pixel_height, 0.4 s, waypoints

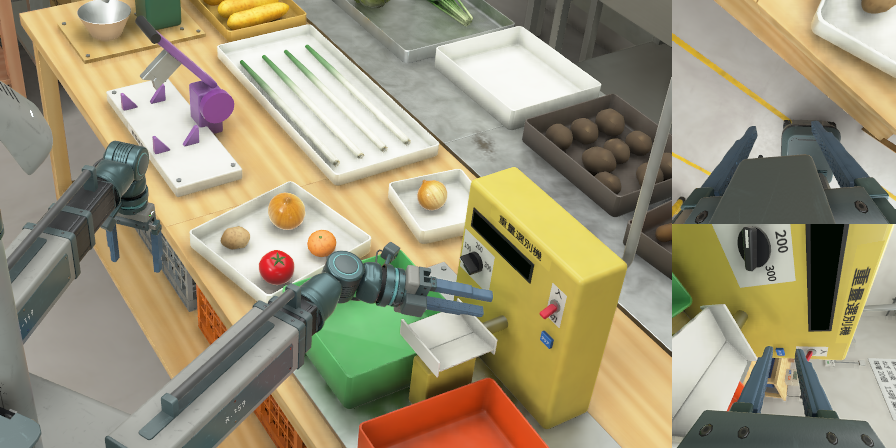R 287 1202 1306, 98 22 2, 22 -96 -16, 32. L -333 1387 1602, 0 100 0, 95 0 -30, 80. Camera 1432, 3 62 78, 100 -4 0

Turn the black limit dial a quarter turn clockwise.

R445275221506484505500 L135259044
